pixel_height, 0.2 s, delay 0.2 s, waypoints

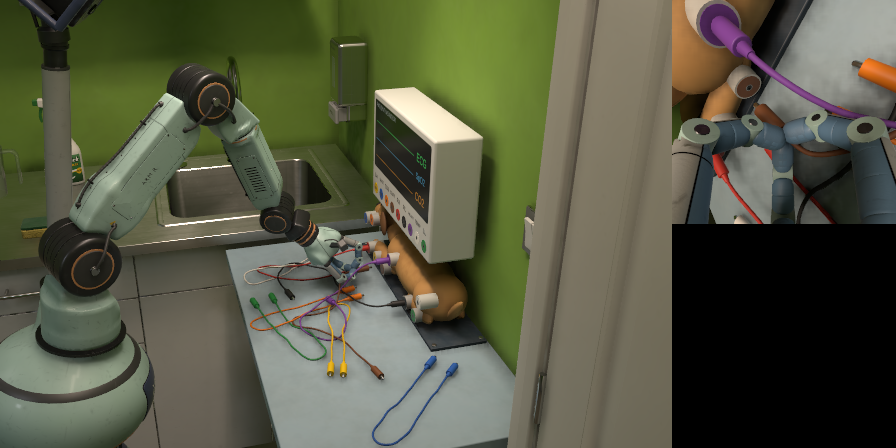R 41 855 1548, 70 69 18, -67 72 -18, 1, tips 0 -7 129, 9 3 133, -8 4 132. Camera 887, 0 43 90, 100 1 0

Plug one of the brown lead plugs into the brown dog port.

R359271027500500500499t500505497i486494489m514494489
